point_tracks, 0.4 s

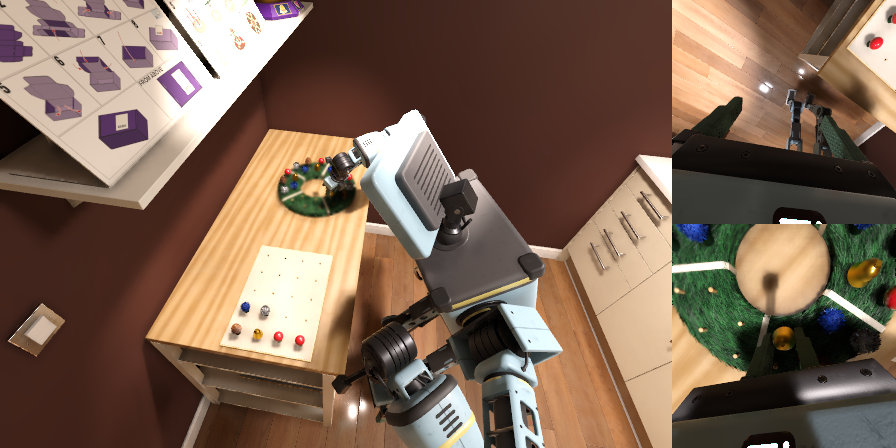R -24 -146 1426, -25 44 86, 70 -53 48, 29. L 82 352 677, -3 68 73, -18 -73 66, 110. Base. Camera 1837, 3 -68 -73
0: (336.4, 175.8, 1.323)
1: (325.8, 193.6, 1.415)
2: (333.6, 188.3, 1.438)
10: (380.5, 366.7, 0.589)
11: (365.4, 355.4, 0.720)
12: (381.0, 420.0, 0.634)
base: (0.000, 0.000, 0.000)

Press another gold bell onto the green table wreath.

0: (336.2, 179.4, 1.338)
1: (328.1, 195.1, 1.436)
2: (331.1, 193.0, 1.446)
10: (380.6, 366.7, 0.589)
11: (365.5, 355.4, 0.720)
12: (381.1, 420.1, 0.634)
